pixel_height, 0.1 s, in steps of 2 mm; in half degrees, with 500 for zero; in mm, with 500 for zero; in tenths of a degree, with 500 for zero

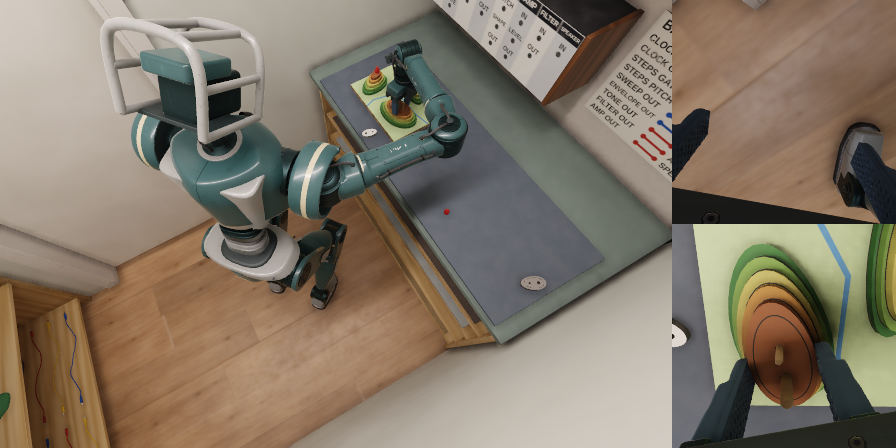R 144 895 787, 0 100 0, 74 0 67, 47. L -600 1433 687, 0 100 1, 94 1 -35, 110. Base. Camera 1773, -8 92 38, 100 8 0

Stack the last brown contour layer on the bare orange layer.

R400105439500500500515 L238208170 B500500500
